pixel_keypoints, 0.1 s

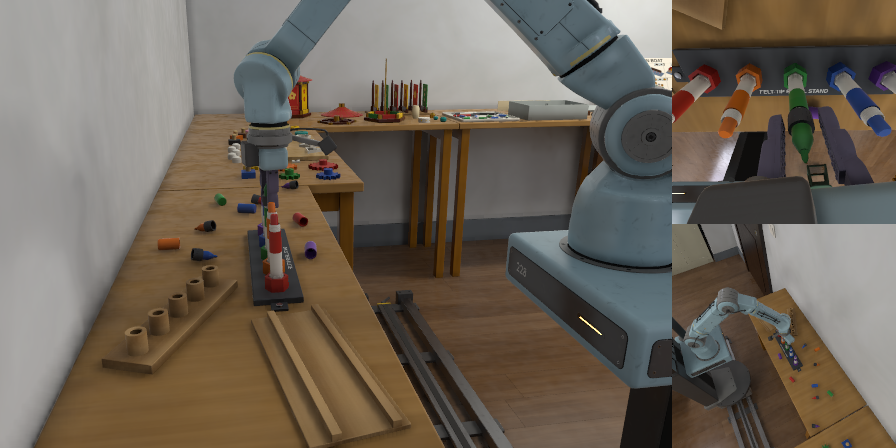R -103 -39 927, 0 95 30, -36 -28 89, 30. Base. Camera 361, 0 -95 -30

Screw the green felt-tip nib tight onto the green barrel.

R437348504450464511428457497 B500500500
